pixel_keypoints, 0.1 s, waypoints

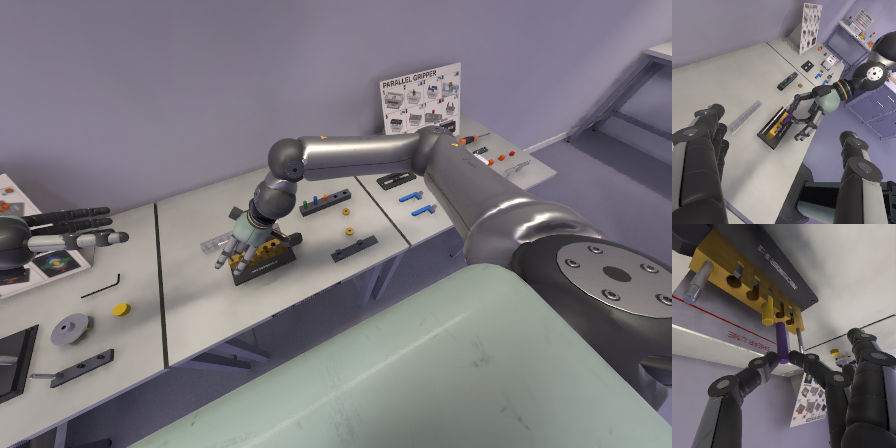R -247 46 591, -57 41 71, -18 79 -59, 8, tips 0 -14 144, 23 78 145, 0 12 146, -23 77 145. L -420 10 413, 62 -17 76, 78 18 -60, 126, tips 0 76 145, 23 -74 147, 0 -74 147, -23 -74 147. Base. Camera 652, 0 -58 -82

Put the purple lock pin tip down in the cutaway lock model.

R422501515410523510407532519t500509496i500500499m500484494r500500500 L157529501280519499268496501 B500500500
